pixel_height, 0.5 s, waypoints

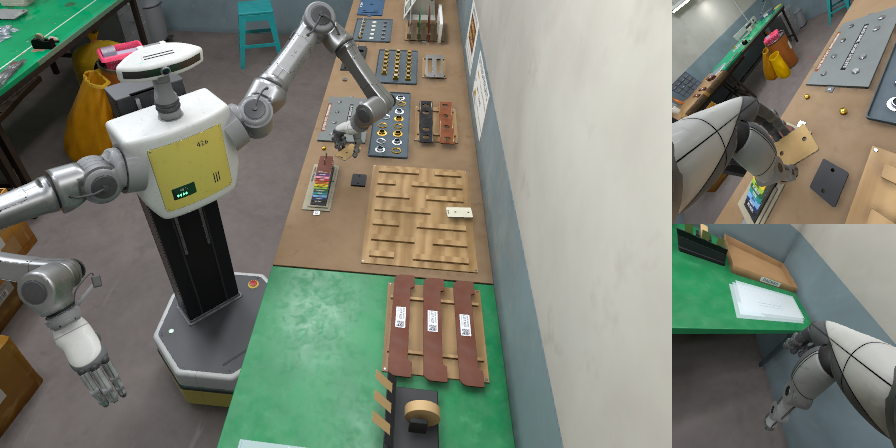R -509 948 559, 0 100 0, 62 0 -78, 104, tips 9 -10 133, 25 112 135, 7 113 135, -11 113 131. L 26 1015 1484, 1 100 0, 76 -1 -65, 45, tips 13 -19 134, 26 -81 135, 7 -81 135, -12 -47 60. Base. Camera 1139, -1 68 73, 100 2 0

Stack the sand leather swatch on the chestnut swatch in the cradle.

R106373190500500500500 L326150112499440501485t501485498i499507499m500508498r500501500 B500500499
